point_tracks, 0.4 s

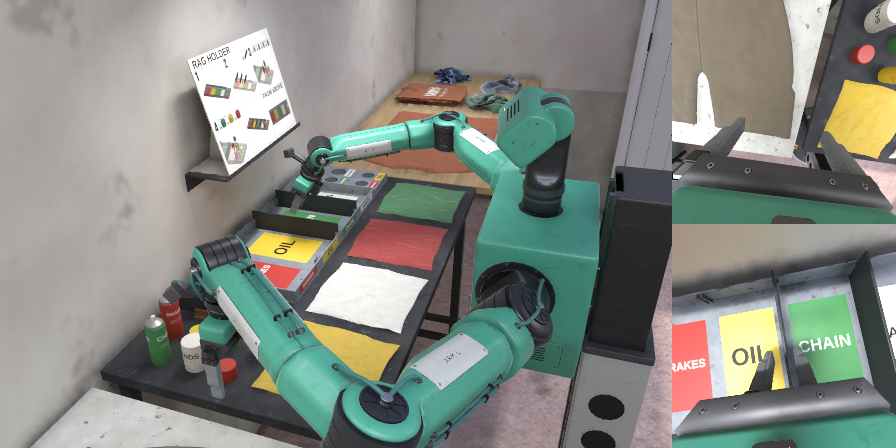R -121 -52 1845, -37 74 56, 36 -45 82, 28. L -169 242 1032, 3 88 47, 36 -45 82, 110. Base. Camera 922, -3 -88 -47
0: (308.9, 174.9, 1.777)
1: (292.0, 209.3, 1.825)
2: (298.5, 202.6, 1.865)
10: (227.0, 308.0, 0.975)
11: (253.3, 342.3, 1.085)
12: (215.3, 391.6, 0.978)
base: (0.000, 0.000, 0.000)

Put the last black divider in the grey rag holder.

0: (308.9, 172.6, 1.774)
1: (292.0, 207.2, 1.822)
2: (298.5, 200.4, 1.861)
10: (226.8, 308.0, 0.975)
11: (253.1, 342.3, 1.085)
12: (215.2, 391.6, 0.979)
